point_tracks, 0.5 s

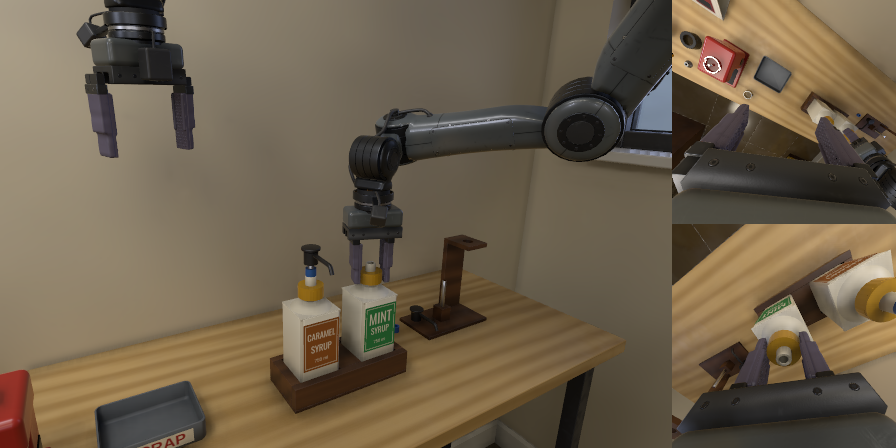R 61 90 771, -1 96 27, -98 4 -20, 43. L -244 -106 563, -2 95 31, 62 -23 75, 94. Base. Camera 485, 2 -96 -27
0: (371.7, 208.2, 0.738)
1: (385.9, 272.2, 0.777)
2: (352.3, 274.5, 0.765)
10: (137.3, 43.1, 0.526)
11: (186.5, 138.8, 0.606)
12: (103.4, 146.3, 0.520)
base: (0.000, 0.000, 0.000)

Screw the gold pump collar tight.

0: (370.9, 208.1, 0.738)
1: (386.1, 270.8, 0.784)
2: (349.4, 275.7, 0.758)
10: (137.0, 42.9, 0.526)
11: (186.3, 138.5, 0.606)
12: (103.1, 146.0, 0.520)
